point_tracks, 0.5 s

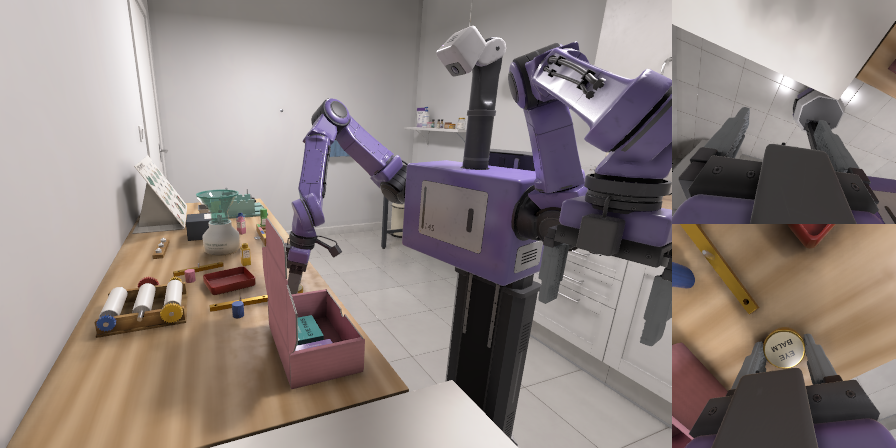R -111 168 946, -21 94 28, 3 -28 96, 55. L 298 98 416, -1 96 28, -55 -24 80, 94. Base. Camera 447, 1 -96 -28
0: (300.6, 244.9, 0.912)
1: (290.1, 294.0, 0.910)
2: (294.2, 281.0, 0.982)
10: (618.9, 206.3, 0.382)
11: (544.5, 289.0, 0.462)
12: (657.6, 331.9, 0.371)
base: (0.000, 0.000, 0.000)

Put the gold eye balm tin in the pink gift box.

0: (302.4, 227.2, 0.898)
1: (291.8, 276.8, 0.897)
2: (295.7, 265.3, 0.967)
10: (619.1, 206.4, 0.382)
11: (544.6, 289.0, 0.462)
12: (657.7, 332.0, 0.371)
